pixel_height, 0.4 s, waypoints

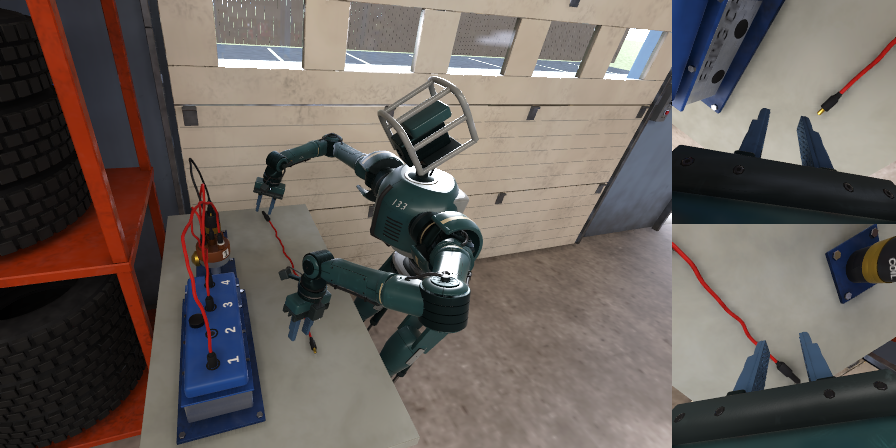R -223 721 1190, -24 97 -4, -97 -24 -5, 38. L -34 725 607, -18 98 -13, 72 22 66, 34. Base. Camera 839, 4 54 84, 100 -8 0

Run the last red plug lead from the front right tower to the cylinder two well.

R265205085543476496500 L310326079474522467500 B500500500
